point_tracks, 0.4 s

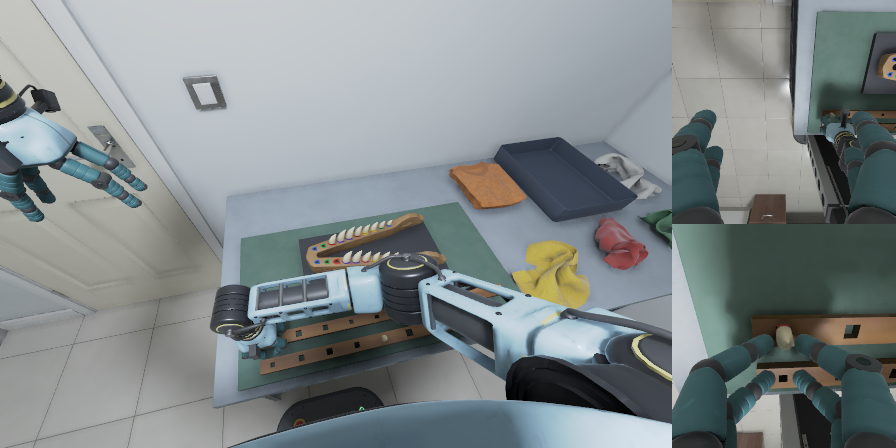R -162 291 609, 8 64 76, 97 -22 8, 17, tips 19 -16 131, 19 17 131, -19 16 131, -19 -16 131. L -380 -39 387, 0 62 79, 98 -16 13, 112, tips 19 66 131, 19 -66 131, -19 -66 131, -19 66 131. Base. Head -12 52. Camera 711, 0 -61 -79
0: (251.5, 327.4, 0.518)
1: (260.4, 345.7, 0.608)
2: (275.5, 341.8, 0.611)
3: (0.019, -0.016, 0.131)
4: (0.019, 0.017, 0.131)
5: (-0.019, 0.016, 0.131)
6: (-0.019, -0.016, 0.131)
10: (7.0, 125.1, 0.292)
11: (133.5, 191.0, 0.395)
12: (38.4, 203.9, 0.378)
13: (0.019, 0.066, 0.131)
14: (0.019, -0.066, 0.131)
15: (-0.019, -0.066, 0.131)
16: (-0.019, 0.066, 0.131)
base: (0.000, 0.000, 0.000)
head: (-0.210, 0.907)

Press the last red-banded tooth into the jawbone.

0: (252.6, 327.7, 0.521)
1: (262.8, 345.3, 0.611)
2: (274.7, 342.2, 0.614)
3: (0.019, -0.013, 0.130)
4: (0.019, 0.015, 0.131)
5: (-0.019, 0.007, 0.131)
6: (-0.019, -0.009, 0.131)
10: (7.3, 125.1, 0.292)
11: (133.8, 190.9, 0.395)
12: (38.7, 203.8, 0.378)
